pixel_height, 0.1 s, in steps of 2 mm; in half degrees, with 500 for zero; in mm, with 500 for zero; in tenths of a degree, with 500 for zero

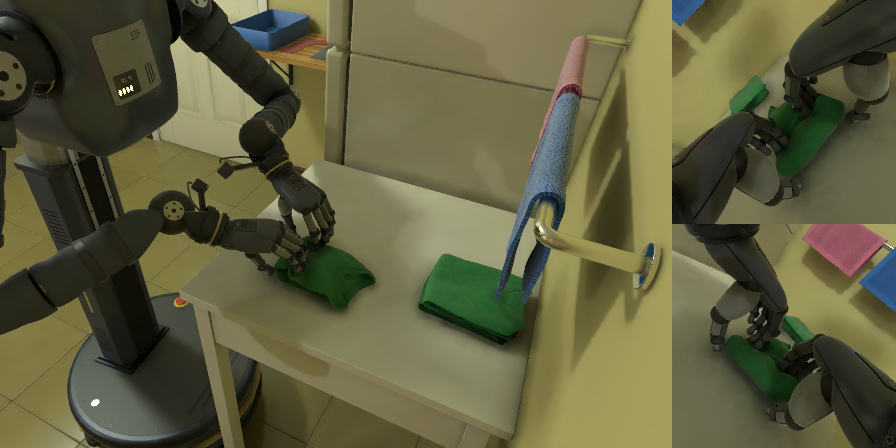R -74 589 636, 42 91 3, 90 -42 8, 45, tips 15 17 124, 21 77 125, 4 77 125, -12 77 121, -27 79 109. L -40 597 716, 15 98 -14, -74 21 64, 45, tips 15 -17 124, 21 -77 125, 4 -77 125, -13 -77 122, -28 -79 109. Base. Camera 1422, 2 61 79, 100 -4 0

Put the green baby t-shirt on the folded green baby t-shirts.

R284263415500500500501t500500500i500499500m500499500r500499500l500499500 L304240411500500500499t500500500i500500500m500500500r500500500l500500500
